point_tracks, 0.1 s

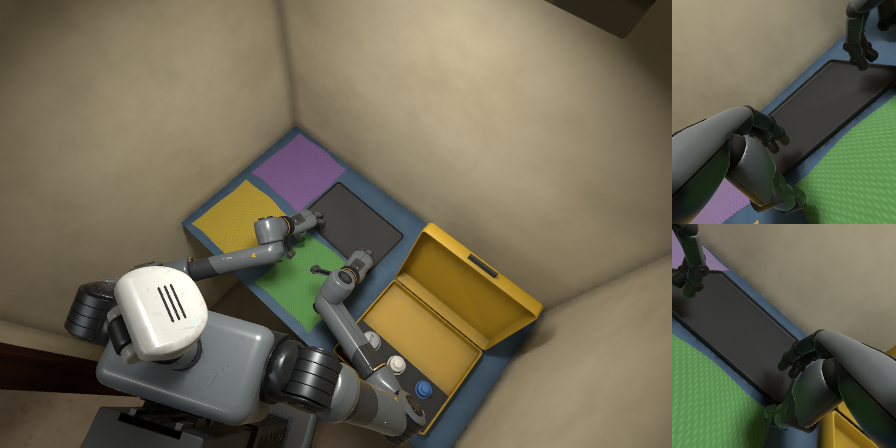R 69 137 1265, 8 32 95, 59 -78 21, 48, tips 17 17 124, 27 81 125, 6 81 124, -13 40 65. L -83 26 1317, 11 33 94, -76 64 -14, 59, tips 17 -8 124, 27 -84 125, 6 -83 125, -13 -40 67. Camera 1261, 0 -42 -91
0: (355.4, 256.8, 1.151)
1: (350.3, 274.2, 1.258)
2: (362.5, 257.2, 1.272)
3: (0.017, 0.017, 0.124)
4: (0.027, 0.081, 0.125)
5: (0.006, 0.081, 0.124)
6: (-0.013, 0.040, 0.065)
10: (303.5, 218.4, 1.205)
11: (301.1, 238.4, 1.312)
12: (319.2, 223.2, 1.322)
13: (0.017, -0.008, 0.124)
14: (0.027, -0.084, 0.125)
15: (0.006, -0.083, 0.125)
16: (-0.013, -0.040, 0.067)

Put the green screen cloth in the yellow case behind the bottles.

0: (350.5, 262.5, 1.145)
1: (344.5, 281.2, 1.248)
2: (358.1, 262.5, 1.266)
3: (0.017, 0.011, 0.124)
4: (0.027, 0.083, 0.125)
5: (0.006, 0.083, 0.125)
6: (-0.013, 0.040, 0.066)
10: (298.7, 223.2, 1.199)
11: (296.0, 243.2, 1.304)
12: (313.5, 228.9, 1.317)
13: (0.017, -0.011, 0.124)
14: (0.027, -0.082, 0.125)
15: (0.006, -0.081, 0.124)
16: (-0.013, -0.041, 0.067)
